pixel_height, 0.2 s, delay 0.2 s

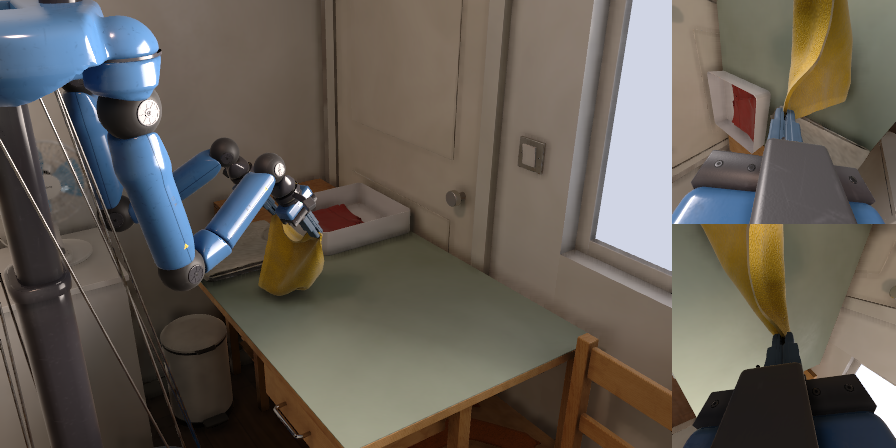R -68 698 1521, 44 86 27, 54 -49 68, 5. L -190 698 1676, 47 83 29, -71 56 -43, 3. Base. Camera 949, -1 41 91, 100 2 0

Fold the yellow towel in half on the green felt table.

R315220284513514494498 L276197283505500491499 B500500500
